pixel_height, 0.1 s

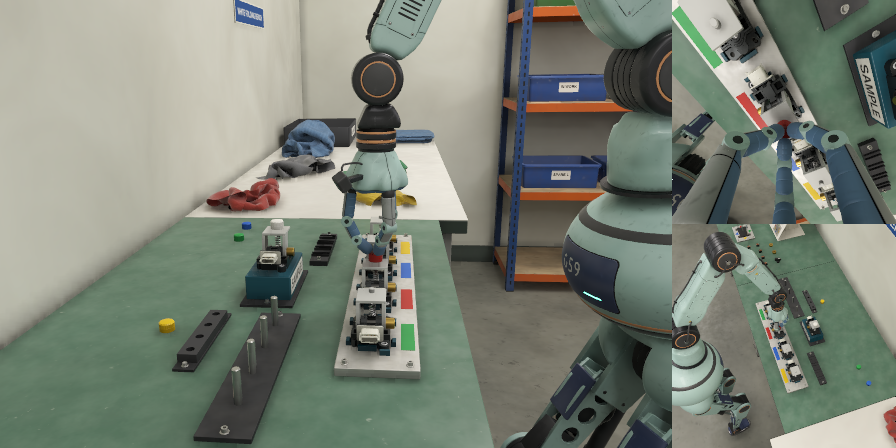R 57 275 856, 0 100 0, -41 0 91, 7, tips 0 -9 147, 11 6 146, -11 7 147. Base. Camera 364, 0 27 96, 100 2 0

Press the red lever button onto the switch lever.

R375249081500500500493t500501500i500499500m500499500
